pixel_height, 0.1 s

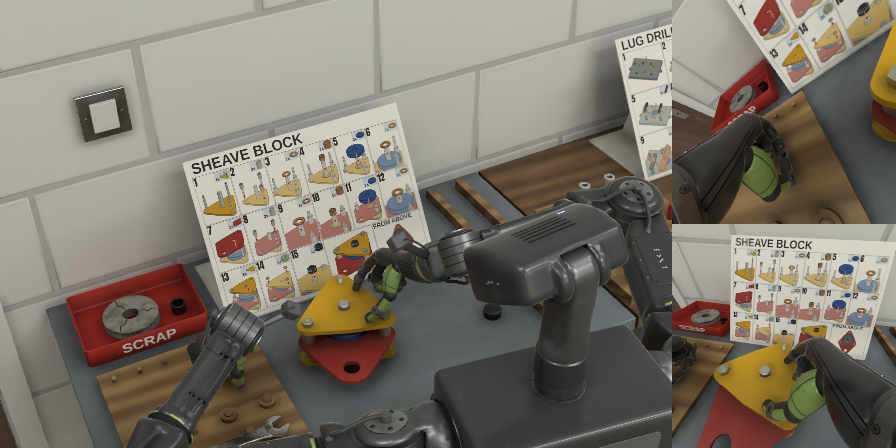R -1 1083 1234, -55 82 -15, -30 -3 95, 43, tips 21 8 124, 15 88 124, 7 44 74, -10 40 66, -22 39 60. L -233 1169 1150, 0 100 -1, 54 -1 -84, 5, tips 18 -32 106, 18 -60 107, 7 -43 71, -10 -40 63, -21 -40 57. Base. Camera 1178, -3 60 80, 100 5 0

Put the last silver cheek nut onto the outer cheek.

R365310075496500496501t494497500i496493500m500500500r500500500l500500500 L228377009500500500495t500495498i501507497m500500498r500500498l500500498 B500500500
